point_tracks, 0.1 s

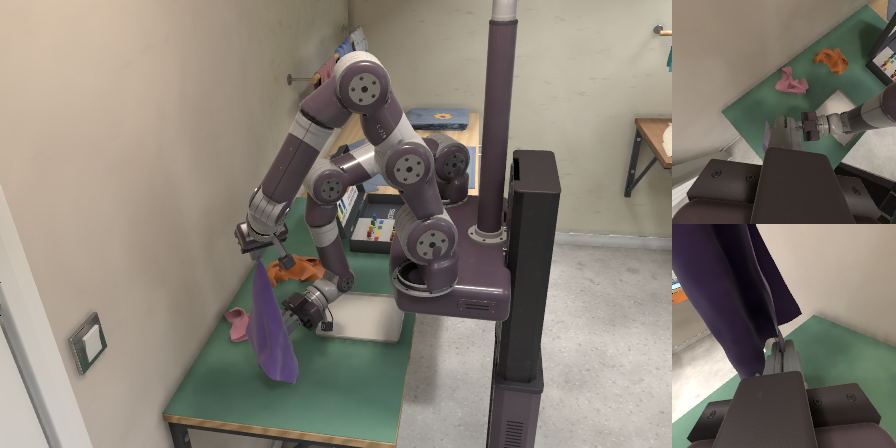R -150 271 1427, -71 60 -38, -64 -32 69, 6. L -173 60 1284, -24 43 87, 89 -26 38, 2. Base. Camera 1040, -6 -88 -47
0: (308.5, 303.8, 1.472)
1: (275.3, 338.7, 1.418)
2: (269.1, 333.8, 1.436)
10: (262.0, 227.1, 1.179)
11: (259.4, 249.4, 1.288)
12: (249.8, 252.2, 1.279)
base: (0.000, 0.000, 0.000)

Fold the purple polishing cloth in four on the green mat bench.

0: (308.5, 303.8, 1.472)
1: (274.6, 338.1, 1.420)
2: (269.8, 334.3, 1.434)
10: (262.1, 227.0, 1.179)
11: (260.1, 249.1, 1.288)
12: (249.1, 252.4, 1.279)
